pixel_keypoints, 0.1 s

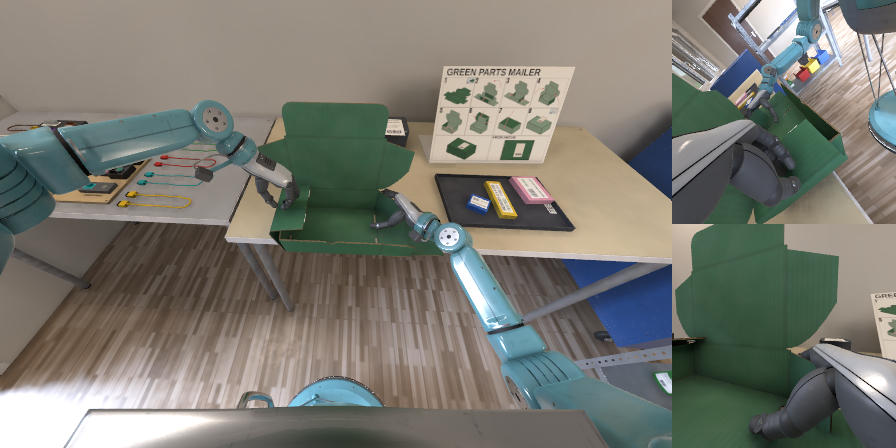R 116 -34 654, -73 18 66, 2 -96 28, 68, tips 26 7 124, 20 91 125, 4 89 125. L -139 -51 562, -5 61 79, -100 -4 -3, 9, tips 16 -32 123, 23 -56 123, 5 -57 122. Base. Head 0 52. Camera 1317, 0 -62 -79

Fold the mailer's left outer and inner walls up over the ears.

R577470505539503509538466503t489499500i501496501m500500500 L436415510434472506451473508t500506501i499492502m500492502 B500500500
